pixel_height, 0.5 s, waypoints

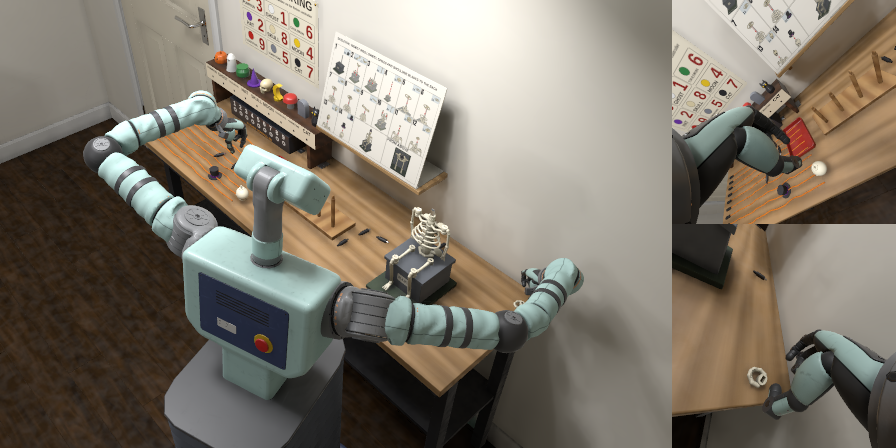R 534 1361 1185, -7 100 0, -11 -1 99, 25, tips 13 13 91, 13 66 92, 5 37 62. L -276 1142 1548, 0 100 0, -63 0 -77, 12, tips 12 -22 105, 13 -57 105, 6 -36 63. Base. Camera 1409, 1 68 73, 100 -1 0

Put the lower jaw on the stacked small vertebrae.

R519306000500501498501t500500500i500500500m500500500 L236146267500500500499t500500500i500500500m500500500 B500500500
